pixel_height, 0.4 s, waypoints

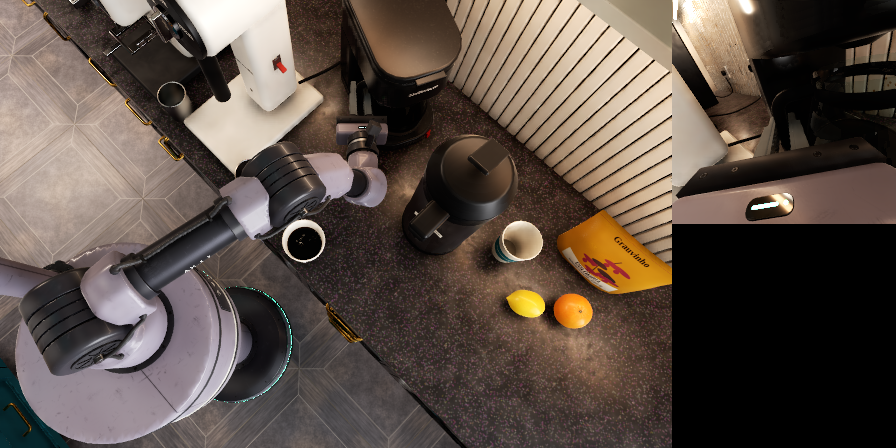R 56 975 581, -2 18 98, 100 2 1, 16. Camera 1083, 0 97 25, 100 0 0

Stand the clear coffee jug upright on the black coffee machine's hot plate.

R358087107501500499520
